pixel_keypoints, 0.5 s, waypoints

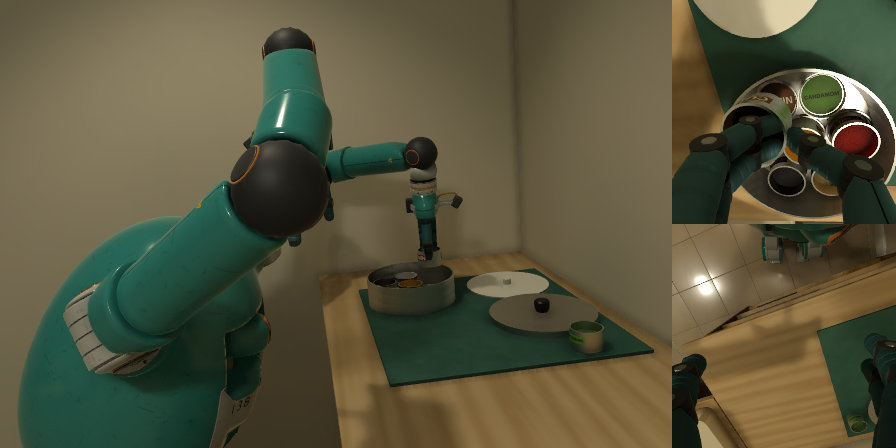R -39 -2 815, 11 97 21, 22 -23 95, 126, tips 0 -75 146, 12 74 147, -12 74 147. L 215 65 1304, 13 93 34, -15 36 -92, 0, tips 0 9 145, 12 -7 146, -12 -8 146. Base. Camera 476, -10 -97 -21

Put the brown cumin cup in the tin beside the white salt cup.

R463372500 L589503510593578509593571509t500476485i500519490m500519490 B500500500
